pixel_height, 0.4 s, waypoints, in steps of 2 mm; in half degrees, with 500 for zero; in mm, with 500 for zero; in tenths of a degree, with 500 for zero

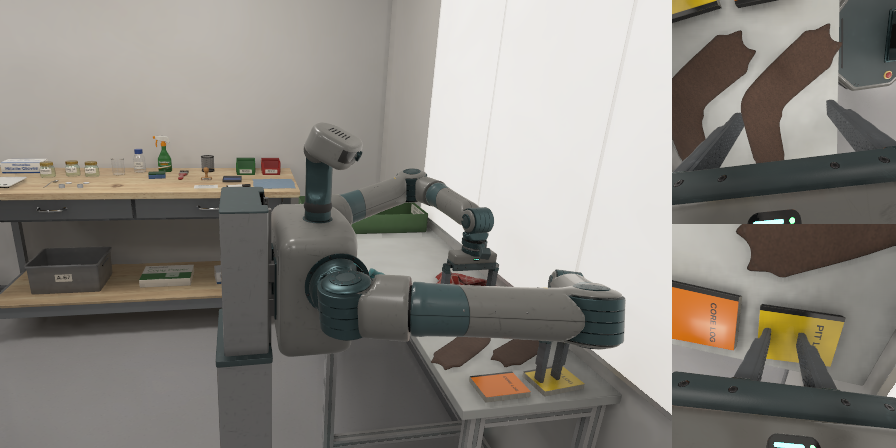R 582 728 1021, 0 100 0, 96 0 29, 40. L 405 629 1211, 0 100 0, -98 0 -20, 128. Base. Camera 1536, 1 31 95, 100 -4 0

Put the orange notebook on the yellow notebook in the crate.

R549371408500500500558 L465303454 B500500500
